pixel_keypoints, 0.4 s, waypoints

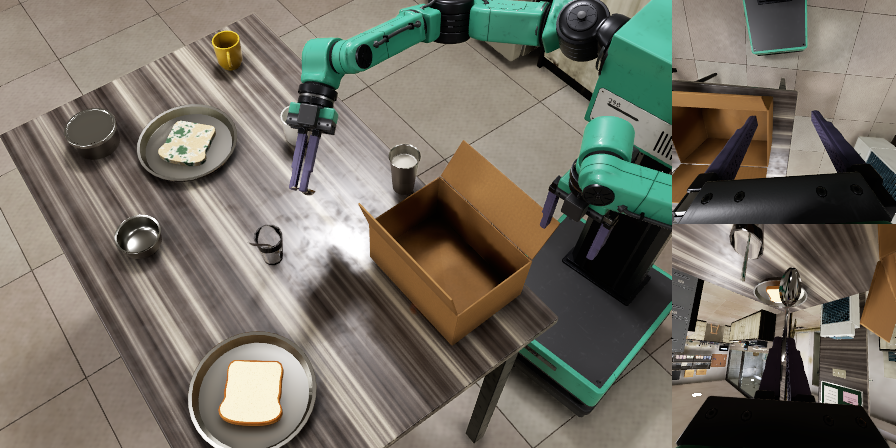R -65 -70 1192, -20 98 -4, 96 19 -20, 6. L 387 20 1129, 6 56 83, 71 56 -43, 80. Camera 1191, -5 -56 -83

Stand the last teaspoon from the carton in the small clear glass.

R454390559417466539426472538 L748452500
